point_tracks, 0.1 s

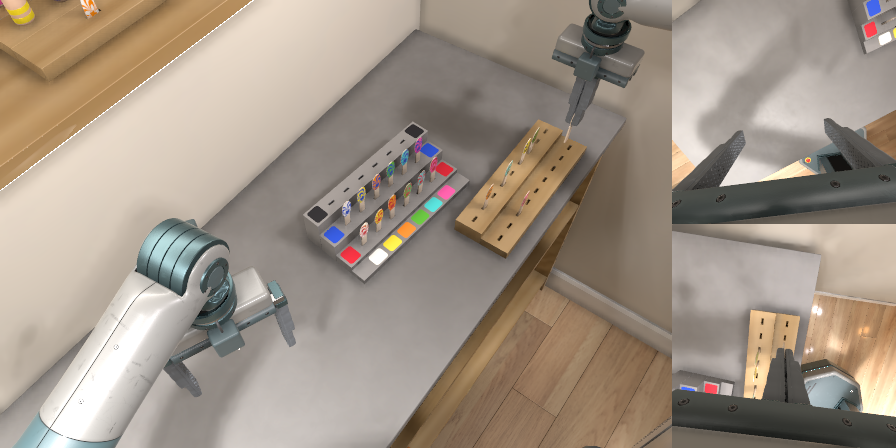R 442 -200 1082, 8 56 82, 77 49 -41, 1. L -127 183 786, 8 56 82, 88 -43 21, 128. Base. Camera 952, -8 -56 -82
0: (592.4, 64.0, 0.983)
1: (568.8, 112.7, 1.086)
2: (579.4, 117.4, 1.078)
10: (218.4, 321.0, 0.687)
11: (289.7, 333.0, 0.801)
12: (189.4, 386.2, 0.770)
base: (0.000, 0.000, 0.000)

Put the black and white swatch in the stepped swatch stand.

0: (578.3, 50.2, 0.948)
1: (555.6, 102.1, 1.051)
2: (566.0, 106.7, 1.043)
10: (218.0, 321.1, 0.688)
11: (289.4, 333.0, 0.801)
12: (189.2, 386.3, 0.771)
